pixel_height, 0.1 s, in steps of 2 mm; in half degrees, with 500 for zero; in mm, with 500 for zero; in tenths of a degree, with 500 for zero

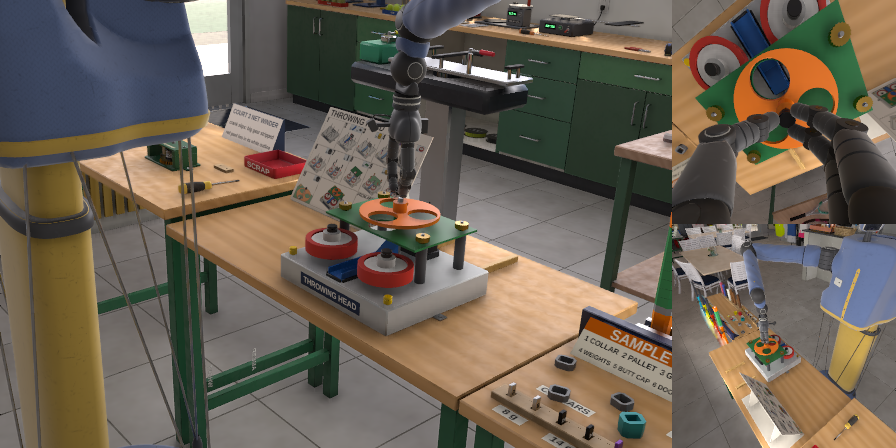R 164 551 1663, 1 100 0, -11 0 99, 12, tips 0 -17 175, 15 17 177, -15 16 177. Base. Camera 1548, 1 36 93, 100 -3 0

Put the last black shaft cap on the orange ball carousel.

R401186497500500500488t500509497i500491497m500494498 B500500500
